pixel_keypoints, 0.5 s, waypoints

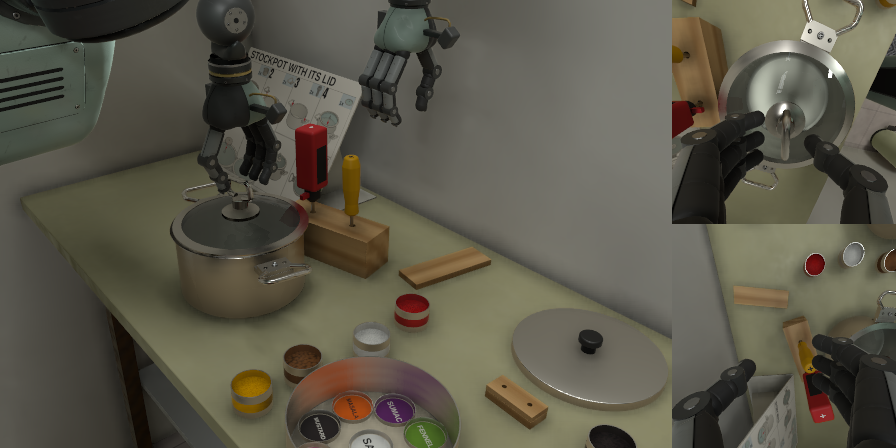R 102 -178 966, 0 88 47, -77 30 -56, 58, tips 0 -39 145, 23 37 146, 0 37 146, -23 37 146. L -146 -73 963, 0 87 49, -67 36 -65, 41, tips 0 30 145, 23 -28 147, 0 -28 147, -23 -29 146. Base. Camera 588, 0 -88 -47

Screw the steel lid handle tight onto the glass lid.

R571201500t500500500i500500500m500500500r500500500 L394292493390419489409398496t500500500i500500500m500500500r500500500 B500500500
